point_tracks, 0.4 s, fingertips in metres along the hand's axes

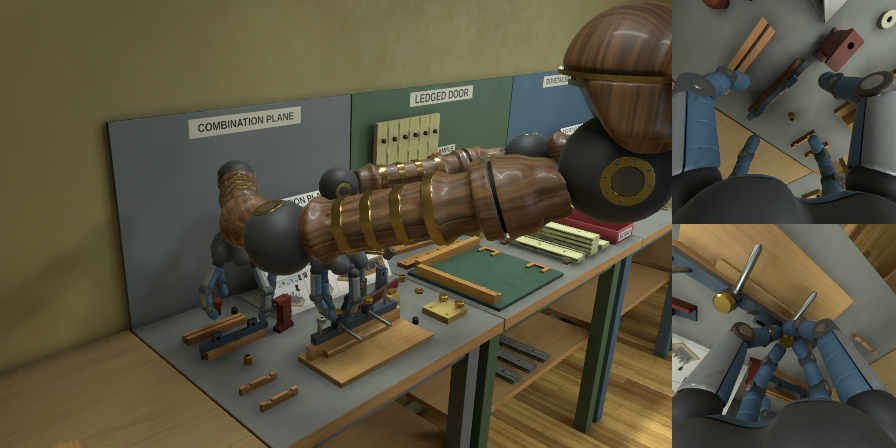R 4 189 1327, 0 94 34, -83 18 -53, 17, tips 0 -17 179, 19 -7 179, 10 20 178, -17 7 178. L -209 173 1343, -1 94 33, 73 -22 65, 129, tips 0 75 179, 74 0 179, 0 -74 179, -74 0 179. Base. Camera 728, 1 -94 -33
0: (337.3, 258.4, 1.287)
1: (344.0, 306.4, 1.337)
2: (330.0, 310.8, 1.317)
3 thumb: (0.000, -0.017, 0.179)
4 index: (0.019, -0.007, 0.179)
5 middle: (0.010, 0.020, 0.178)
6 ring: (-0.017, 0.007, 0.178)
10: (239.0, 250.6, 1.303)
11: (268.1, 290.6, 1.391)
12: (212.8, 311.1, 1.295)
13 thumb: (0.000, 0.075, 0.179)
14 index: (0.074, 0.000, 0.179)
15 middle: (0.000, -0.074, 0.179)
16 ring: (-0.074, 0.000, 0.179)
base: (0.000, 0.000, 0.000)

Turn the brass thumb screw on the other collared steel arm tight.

0: (337.1, 258.4, 1.285)
1: (345.8, 305.9, 1.338)
2: (327.5, 311.5, 1.312)
3 thumb: (0.000, -0.025, 0.179)
4 index: (0.025, -0.005, 0.179)
5 middle: (0.007, 0.027, 0.178)
6 ring: (-0.023, 0.005, 0.178)
10: (239.1, 250.6, 1.303)
11: (268.2, 290.6, 1.391)
12: (212.8, 311.1, 1.294)
14 index: (0.075, 0.000, 0.179)
